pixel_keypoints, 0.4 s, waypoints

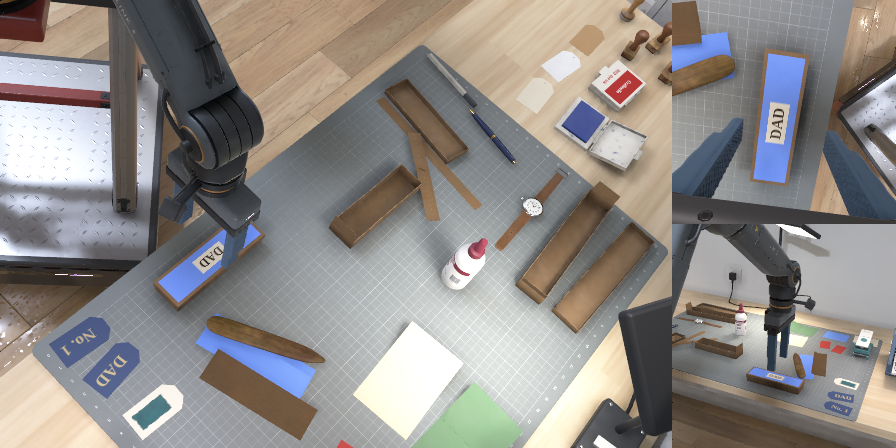R -188 18 1110, -21 47 86, -72 -66 19, 84. Camera 1098, 21 -47 -86

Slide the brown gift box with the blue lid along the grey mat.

R379495561398584556351516555
